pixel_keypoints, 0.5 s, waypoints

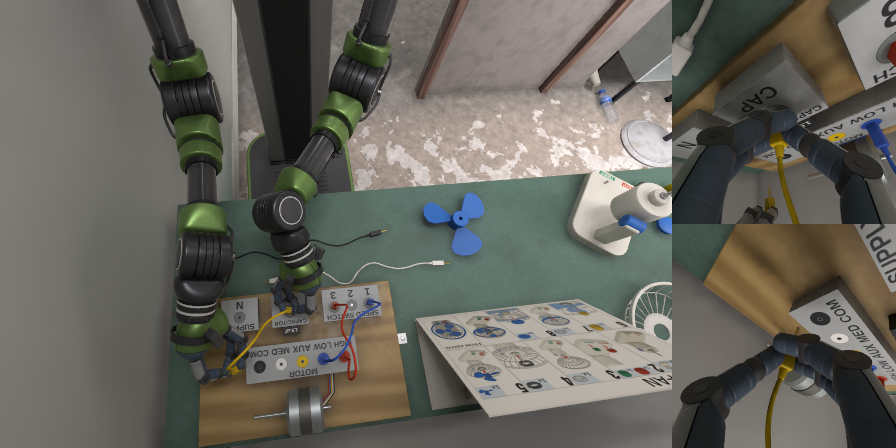R -199 267 594, 22 78 58, 53 -60 60, 0, tips 0 -8 143, 12 0 144, -12 14 147. L -94 182 687, -22 75 62, 82 49 -30, 0, tips 0 6 143, 12 1 142, -12 -13 147. Base. Camera 776, 6 -34 -94

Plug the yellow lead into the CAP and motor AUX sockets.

R364656501t500506498i500499499m500489496 L464570508462629508452618510t500481489i500509495m500522491 B500500500
